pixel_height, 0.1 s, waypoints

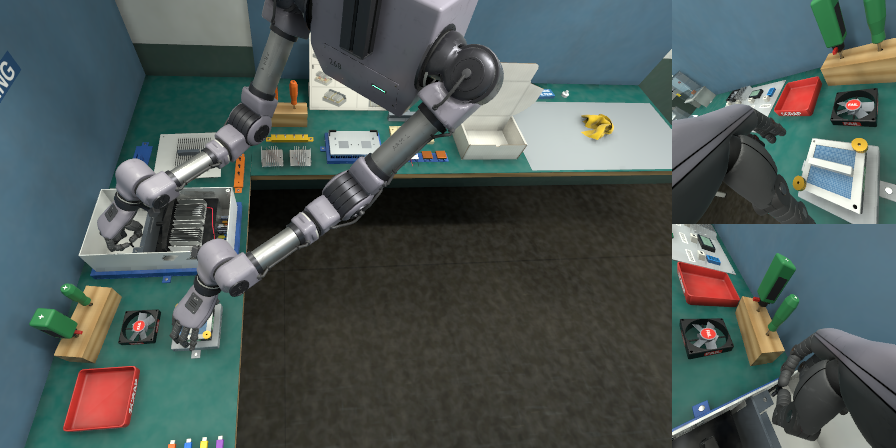R -501 907 492, 0 100 0, -77 0 -64, 0, tips 15 37 109, 21 54 110, 5 44 66, -12 41 59, -27 39 54. L -278 917 290, 0 100 0, 64 0 77, 96, tips 15 12 123, 26 -105 124, 5 -106 125, -16 -106 122, -40 -102 103. Base. Camera 1067, 7 84 54, 100 -8 0

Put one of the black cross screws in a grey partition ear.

R131245145500502501500t501503499i500497497m500500500r500500500l500500500 L196317150 B500500500
